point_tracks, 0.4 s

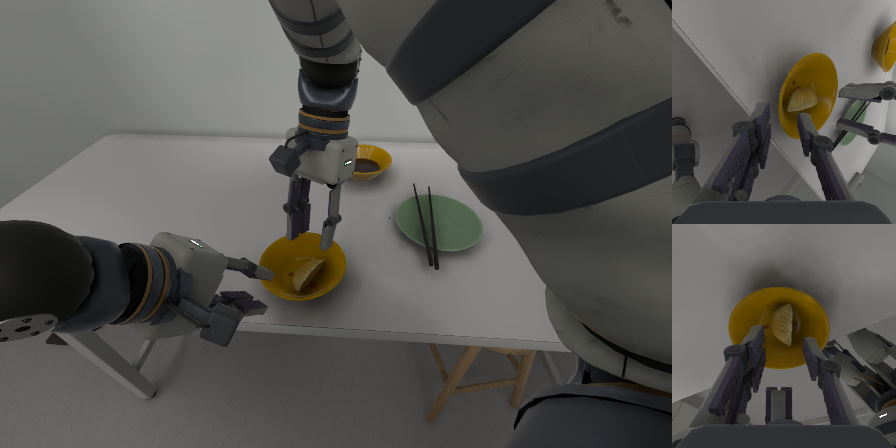R -36 10 447, -13 85 50, 83 37 -41, 41. L -108 83 385, 35 22 91, 43 -90 5, 30. Camera 1158, 0 -74 -67
0: (319.7, 152.8, 0.386)
1: (295.8, 222.5, 0.459)
2: (328.2, 237.8, 0.434)
10: (174.7, 283.8, 0.276)
11: (260.9, 269.7, 0.386)
12: (243.9, 304.2, 0.383)

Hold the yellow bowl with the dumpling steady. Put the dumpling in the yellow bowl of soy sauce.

0: (319.9, 153.0, 0.386)
1: (295.8, 222.7, 0.459)
2: (328.2, 238.0, 0.434)
10: (182.5, 286.2, 0.284)
11: (264.6, 271.7, 0.395)
12: (248.0, 305.5, 0.392)
